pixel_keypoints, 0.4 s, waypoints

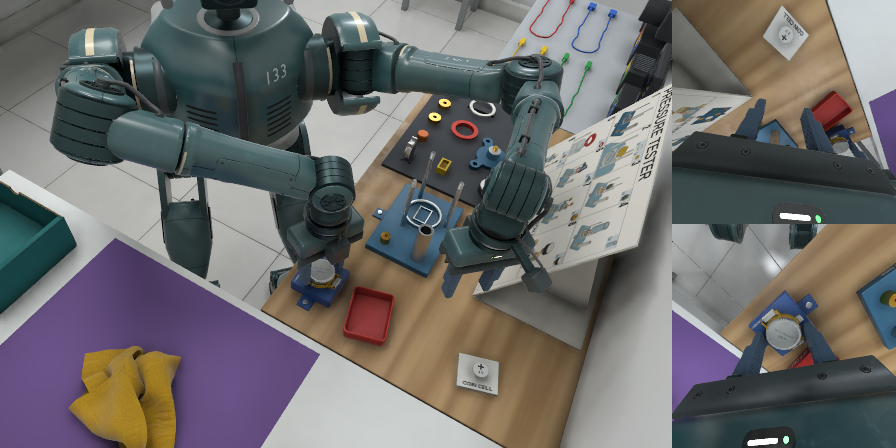R -23 73 909, -8 61 79, 84 -38 38, 54. L 193 90 809, -8 62 78, -97 14 -22, 50. Base. Camera 804, 8 -62 -78

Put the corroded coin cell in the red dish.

R490497500468559517502568483 L654516500607595500651583500 B500500500
